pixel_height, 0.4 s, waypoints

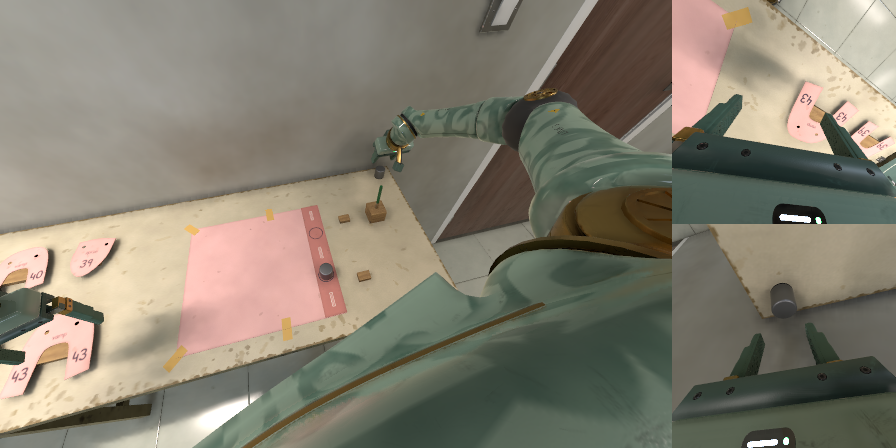R 165 525 661, -12 87 47, -97 0 -25, 58. L -505 460 79, 0 100 0, -84 0 -55, 110. Base. Head -33 54. Camera 599, 0 81 58, 100 0 0

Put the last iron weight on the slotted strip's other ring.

R378171018500500500500 L056336139 B500500500
